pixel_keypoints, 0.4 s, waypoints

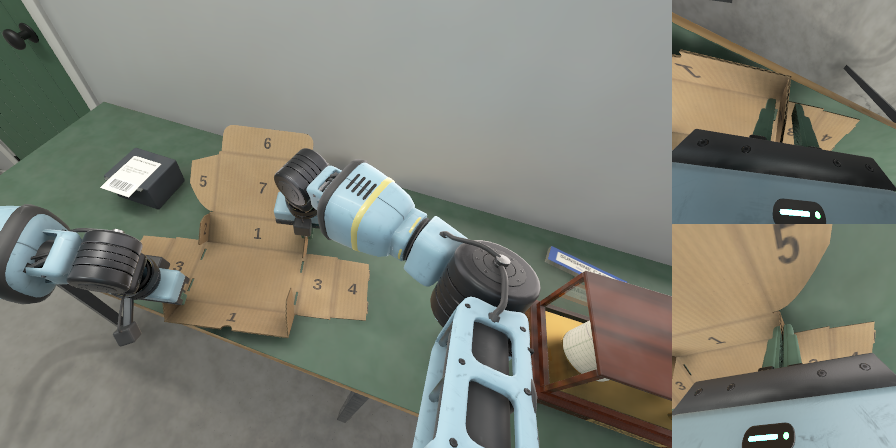R -63 19 705, -5 46 89, 99 12 -1, 2. L -316 141 615, -5 43 90, -99 -13 1, 24. Base. Camera 1500, 6 -59 -80

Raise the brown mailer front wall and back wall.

R461520445465523472471524473 L297630476326604500349609500
